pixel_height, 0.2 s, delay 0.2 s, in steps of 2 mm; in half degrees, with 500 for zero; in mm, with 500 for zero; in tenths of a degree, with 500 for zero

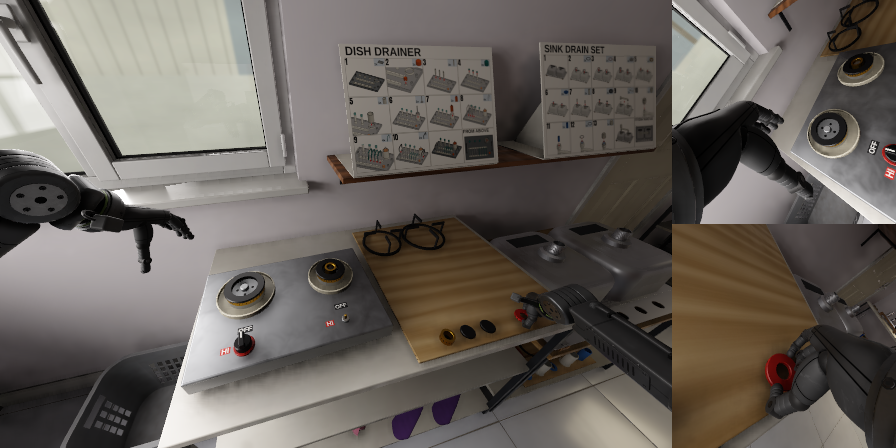R 538 581 382, 0 100 0, 59 0 81, 26, tips 13 13 91, 13 66 91, 5 37 55, -8 34 50, -18 34 45. L -327 287 333, 0 100 0, -23 0 -97, 81, tips 13 10 103, 18 -89 104, 3 -90 105, -11 -90 102, -24 -88 86. Base. Camera 1373, 0 56 83, 100 0 0

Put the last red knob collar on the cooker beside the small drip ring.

R507313407500483500485t501505499i500495499m500500500r500500500l500501499 L167249543500500500500 B500500500
